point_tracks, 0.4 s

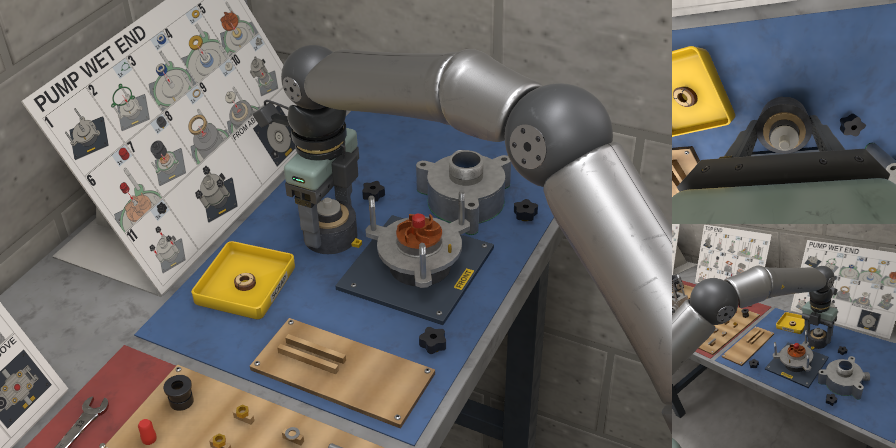R -10 -5 1323, 8 78 62, 50 -57 65, 72. Camera 1714, -8 -78 -62
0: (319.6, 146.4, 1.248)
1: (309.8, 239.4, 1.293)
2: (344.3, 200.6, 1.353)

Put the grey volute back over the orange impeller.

0: (317.5, 116.9, 1.219)
1: (309.5, 210.8, 1.267)
2: (341.0, 176.6, 1.320)
